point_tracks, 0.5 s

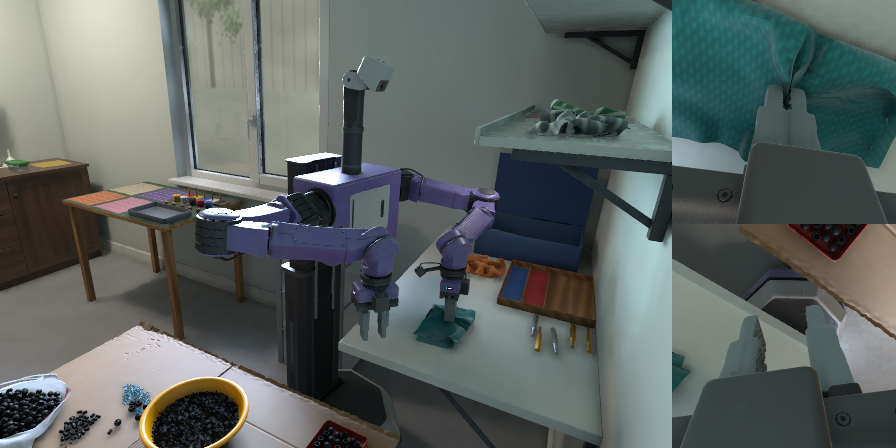R 85 247 935, -1 94 33, -96 7 -26, 33. L 322 259 1152, 4 95 30, -40 29 -87, 4. Base. Camera 651, 2 -94 -33
0: (374.4, 284.0, 0.895)
1: (382.7, 329.2, 0.942)
2: (361.0, 332.5, 0.928)
10: (451.2, 275.7, 1.116)
11: (448.4, 316.7, 1.142)
12: (449.8, 312.6, 1.162)
base: (0.000, 0.000, 0.000)

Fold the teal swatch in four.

0: (374.3, 283.9, 0.895)
1: (382.7, 329.1, 0.942)
2: (360.9, 332.4, 0.928)
10: (453.5, 260.6, 1.102)
11: (450.8, 302.2, 1.129)
12: (452.0, 298.7, 1.148)
